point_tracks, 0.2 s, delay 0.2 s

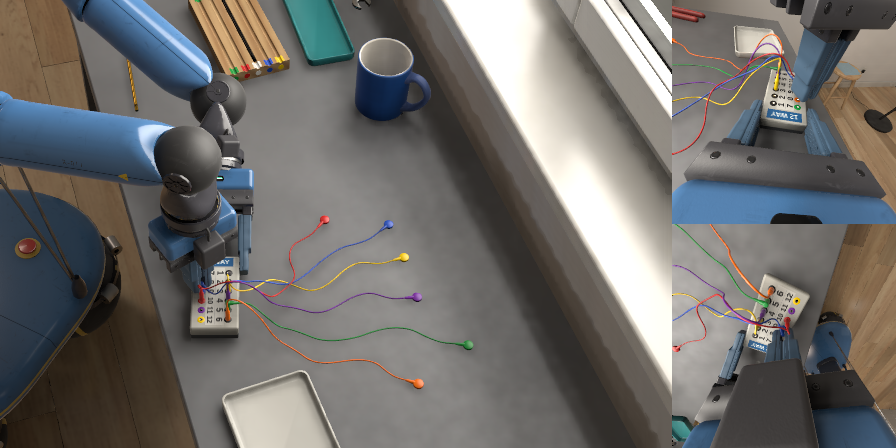R -173 66 1398, -5 61 79, -80 45 -40, 5. L -154 52 1442, 1 97 -25, -100 0 -7, 60. Camera 1205, 6 -61 -79
0: (191.1, 216.8, 1.303)
1: (204.4, 271.2, 1.403)
2: (187.8, 280.4, 1.393)
10: (216.5, 174.0, 1.472)
11: (184.3, 263.1, 1.439)
12: (246.3, 263.1, 1.444)

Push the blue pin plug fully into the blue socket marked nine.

0: (192.1, 218.0, 1.304)
1: (209.7, 269.1, 1.407)
2: (182.9, 283.9, 1.391)
10: (216.1, 177.6, 1.476)
11: (187.9, 267.1, 1.447)
12: (242.0, 267.2, 1.452)
